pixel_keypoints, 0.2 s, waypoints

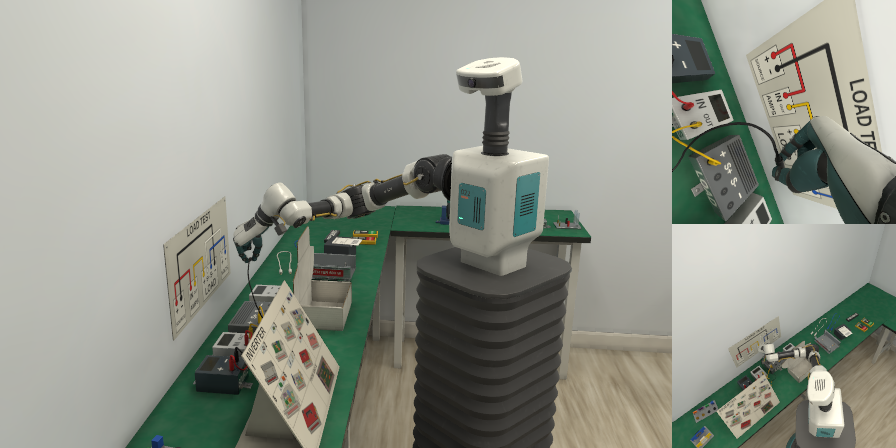R -256 102 1851, 0 75 67, -96 19 -21, 1, tips 15 36 125, 16 58 126, 6 45 63, -11 43 56, -22 42 51. Base. Camera 920, -1 -96 -30

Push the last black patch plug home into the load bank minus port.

R410505500416548500411550501t501511497i501489496m500500500r500500500l501500500 B474484519
